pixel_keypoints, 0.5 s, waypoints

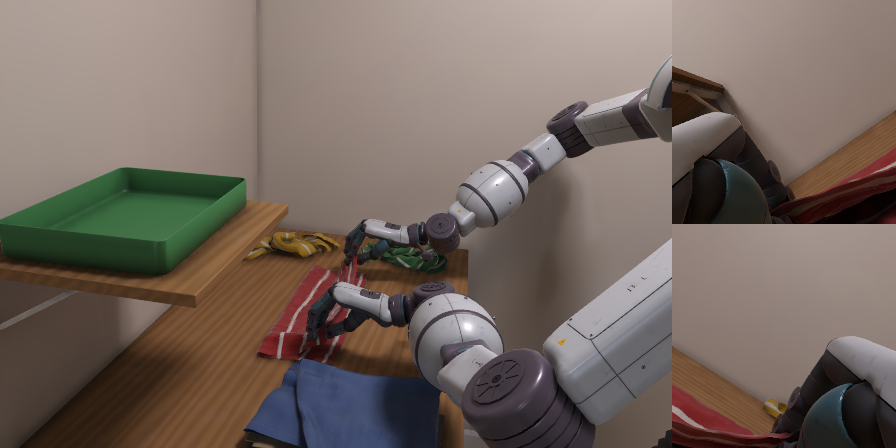R 41 92 1560, -66 64 40, -71 -70 -5, 0, tips 18 48 154, 30 61 154, 6 62 155. L -34 221 1204, -66 67 35, 72 69 4, 0, tips 21 -48 154, 31 -63 155, 6 -61 155. Base. Camera 669, 4 -94 -33

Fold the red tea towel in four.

R550520503522566503517559503t505518494i499490496m501496498 L528619504t502483494i499512495m500505497 B500500500
